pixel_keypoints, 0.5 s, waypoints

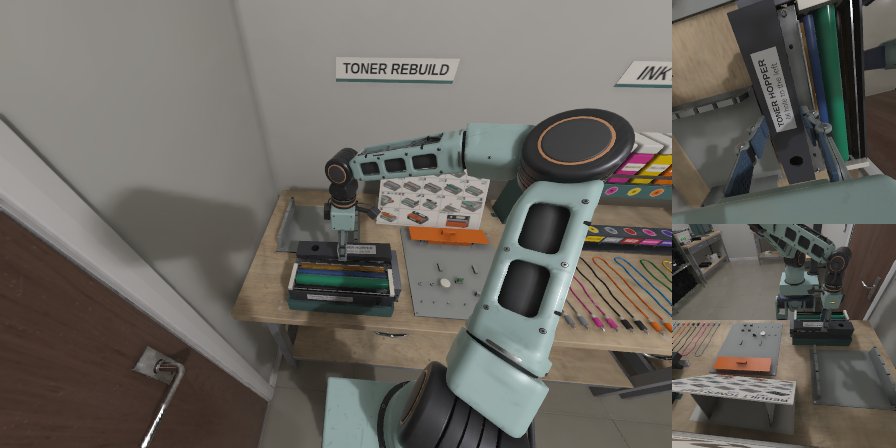R 22 71 698, 1 71 70, -7 70 -71, 55. Base. Camera 1559, 0 -71 -70

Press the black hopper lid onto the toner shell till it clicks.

R507492500506522495505546505 B500500500
